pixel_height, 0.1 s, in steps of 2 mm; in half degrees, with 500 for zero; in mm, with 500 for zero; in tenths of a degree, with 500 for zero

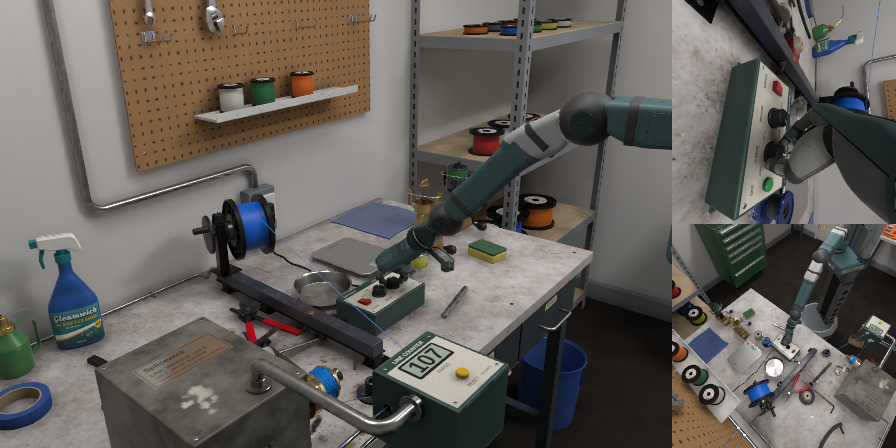R 115 667 1293, 1 85 53, -100 6 -7, 12, tips 18 27 124, 16 64 125, 7 45 63. Base. Camera 1546, -1 37 93, 100 3 0

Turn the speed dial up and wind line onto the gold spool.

R391279439501499499488t499539481i506465482m500500500 B500500500
